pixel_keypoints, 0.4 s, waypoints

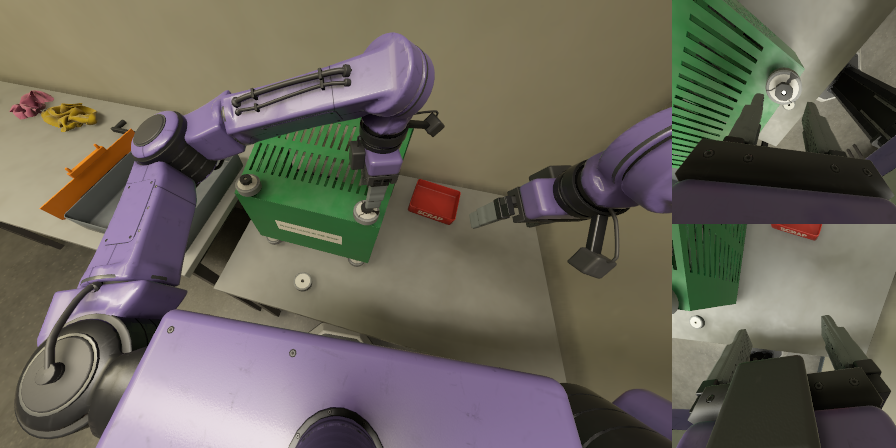R 302 -9 401, -1 23 97, 100 -2 1, 91. L 69 -67 451, 0 51 86, 11 86 -50, 50. Base. Head 9 60. Camera 740, 0 -51 -86

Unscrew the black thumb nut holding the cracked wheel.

R736456501 L537413626532490605527455592 B500500500
